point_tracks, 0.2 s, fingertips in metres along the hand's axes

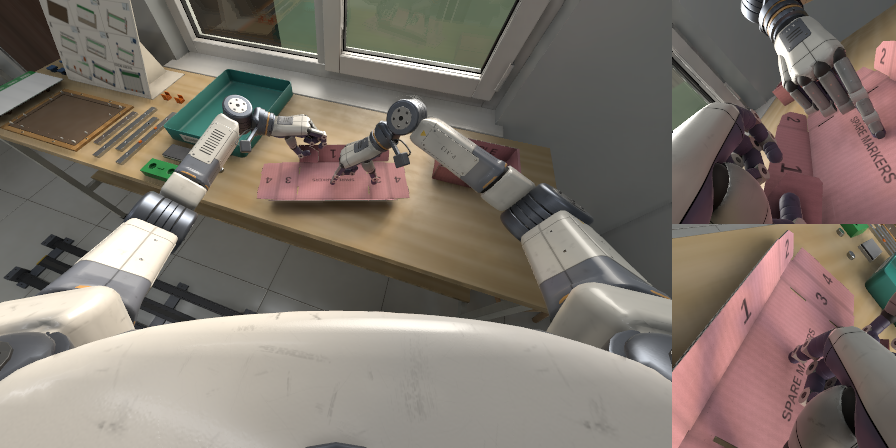R 48 -122 655, 0 49 87, -100 0 0, 72, tips 15 -13 122, 15 105 124, 6 44 74, -10 40 66, -21 39 60. L -57 -213 671, 53 41 75, -85 29 44, 17, tips 17 -24 106, 17 -69 108, 6 -43 75, -10 -40 66, -22 -39 59. Base. Head 0 60. Camera 517, 0 -50 -87
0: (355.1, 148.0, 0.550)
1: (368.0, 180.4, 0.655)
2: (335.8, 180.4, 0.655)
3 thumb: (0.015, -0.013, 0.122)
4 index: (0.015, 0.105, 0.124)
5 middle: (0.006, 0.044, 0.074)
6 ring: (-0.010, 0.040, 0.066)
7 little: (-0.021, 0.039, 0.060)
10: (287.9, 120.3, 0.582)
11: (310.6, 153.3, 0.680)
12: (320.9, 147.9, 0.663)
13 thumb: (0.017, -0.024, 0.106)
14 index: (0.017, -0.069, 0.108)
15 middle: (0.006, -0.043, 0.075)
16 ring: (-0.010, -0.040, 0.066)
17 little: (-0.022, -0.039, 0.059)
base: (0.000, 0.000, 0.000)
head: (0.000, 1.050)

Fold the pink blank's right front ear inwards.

0: (354.0, 154.2, 0.569)
1: (365.6, 184.9, 0.672)
2: (339.3, 185.5, 0.674)
3 thumb: (0.012, -0.007, 0.123)
4 index: (0.016, 0.091, 0.127)
7 little: (-0.021, 0.039, 0.061)
10: (284.2, 117.5, 0.578)
11: (307.6, 151.1, 0.675)
12: (317.9, 145.6, 0.659)
15 middle: (0.006, -0.044, 0.074)
17 little: (-0.021, -0.039, 0.060)
